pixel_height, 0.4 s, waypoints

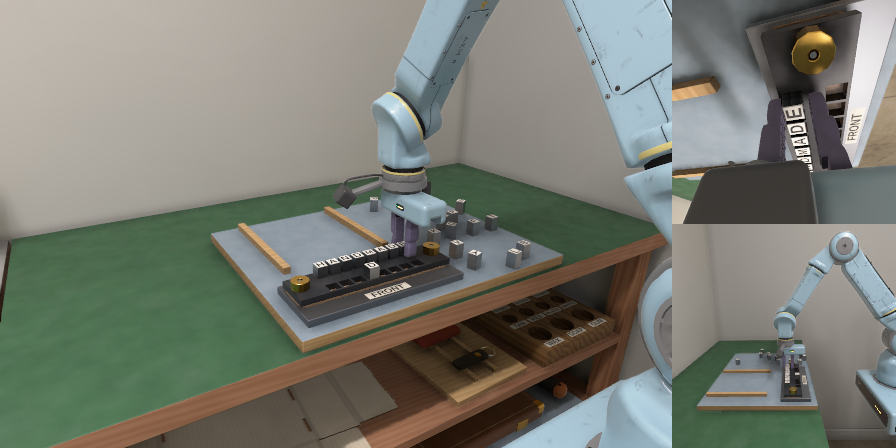R 98 303 680, 0 100 0, 50 0 -87, 21. Camera 363, 0 37 93, 100 0 0

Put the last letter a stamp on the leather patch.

R398238065500500500500
